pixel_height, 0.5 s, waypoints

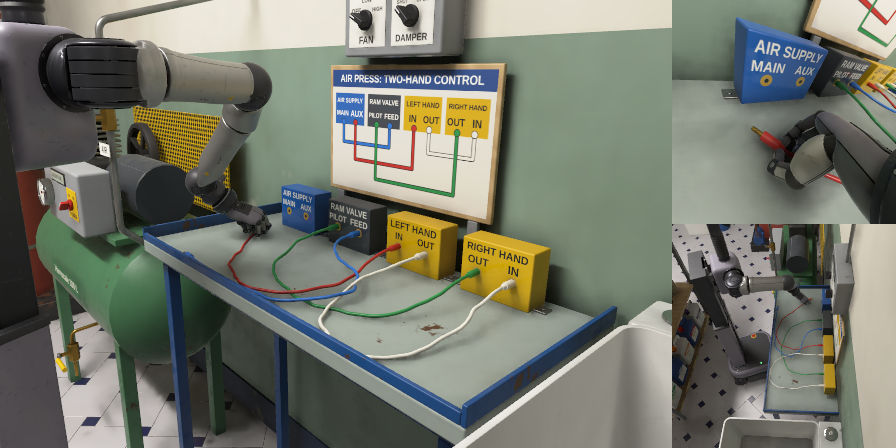R -195 388 1262, 10 88 47, 98 0 -20, 0, tips 15 29 90, 16 46 91, 5 37 55, -8 34 49. Base. Camera 386, 0 27 96, 100 -1 0

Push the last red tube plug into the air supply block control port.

R261219038501516506500t500505498i501496498m500501498r500501499 B500500500
